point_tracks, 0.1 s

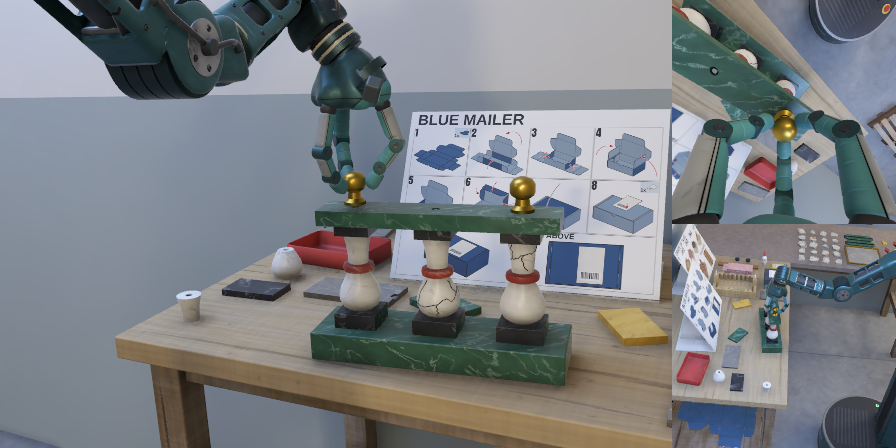R 23 -58 972, 5 96 27, -97 -2 25, 28, tips 0 -23 151, 20 12 152, -19 11 152. Base. Camera 428, -6 -97 -25
0: (349.1, 82.1, 0.940)
1: (372.0, 177.8, 0.966)
2: (334.8, 177.6, 0.978)
3: (0.000, -0.023, 0.151)
4: (0.020, 0.012, 0.152)
5: (-0.019, 0.011, 0.152)
base: (0.000, 0.000, 0.000)

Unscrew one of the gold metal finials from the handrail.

0: (348.1, 82.2, 0.940)
1: (367.3, 179.6, 0.957)
2: (338.9, 176.3, 0.986)
3: (0.000, -0.022, 0.151)
4: (0.020, 0.011, 0.151)
5: (-0.017, 0.010, 0.151)
